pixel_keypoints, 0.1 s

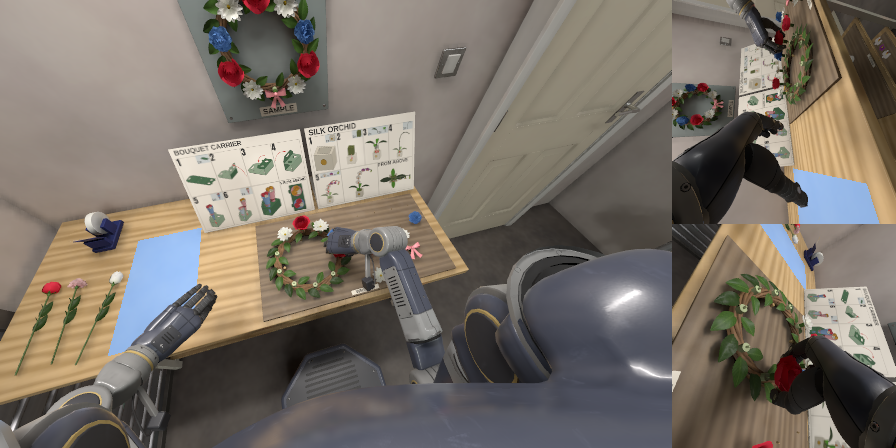R 15 84 716, 6 23 97, -99 -14 10, 29, tips 16 23 125, 23 68 126, 7 66 125, -10 41 62, -21 39 57. L -357 218 548, -40 -4 92, -75 59 -30, 96, tips 15 12 123, 21 -106 124, 4 -106 125, -13 -107 122, -28 -104 102. Base. Head -15 55. Camera 709, 0 -57 -82

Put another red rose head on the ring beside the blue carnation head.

R502531503510540503498537502t500502500i500498500m500498499r500500501l501500500 L343668500 B500500500
